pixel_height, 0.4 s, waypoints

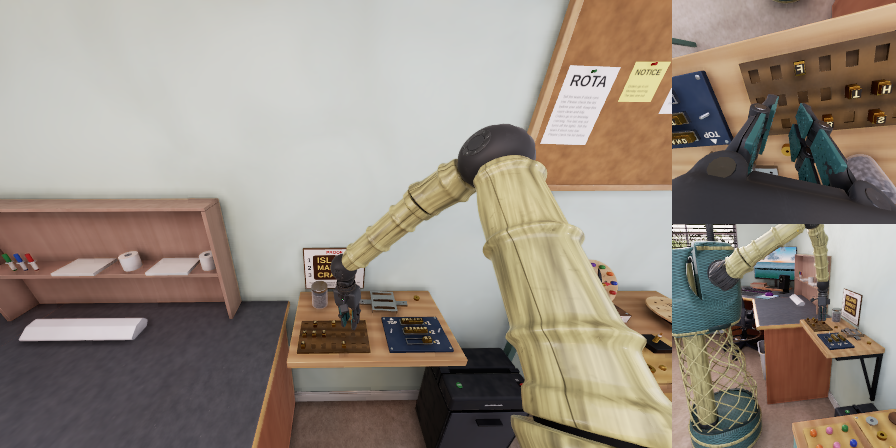R 52 652 598, 12 99 0, -89 10 44, 27. Base. Camera 728, 0 41 91, 100 0 0

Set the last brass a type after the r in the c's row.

R327319080516574483500 B500500500
